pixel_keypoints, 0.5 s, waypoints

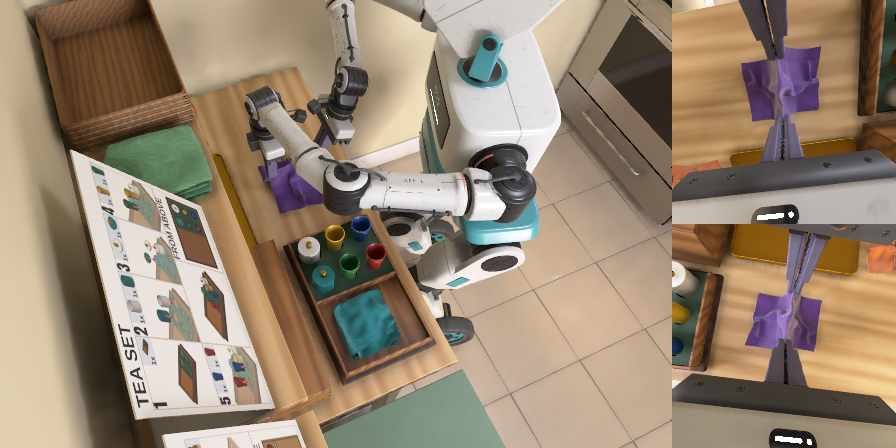R -57 -174 1409, -37 58 72, -39 -80 45, 3. L -168 -137 1389, -3 49 87, 39 81 -44, 3. Base. Camera 1230, 3 -49 -87

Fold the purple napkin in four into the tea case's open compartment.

R498328469482383471480377469 L435358464439407468437401466 B500500500
